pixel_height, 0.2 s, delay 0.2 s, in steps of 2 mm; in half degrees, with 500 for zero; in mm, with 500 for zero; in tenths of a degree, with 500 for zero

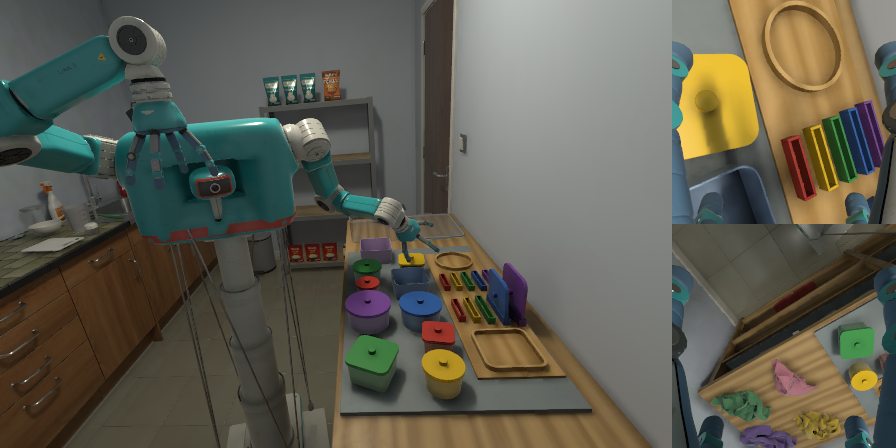R -308 99 607, 0 100 0, 99 0 15, 126, tips 0 -73 123, 72 0 123, 0 72 123, -72 0 123. L 250 481 1071, 55 71 44, 61 -70 36, 126, tips 0 73 123, 73 0 123, 0 -73 123, -73 0 123. Base. Camera 1485, -3 34 94, 100 9 0

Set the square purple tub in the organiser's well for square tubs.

R172174693t500500500 L406238497480475510500t500500500i500500500m500501500r500500500 B500500500
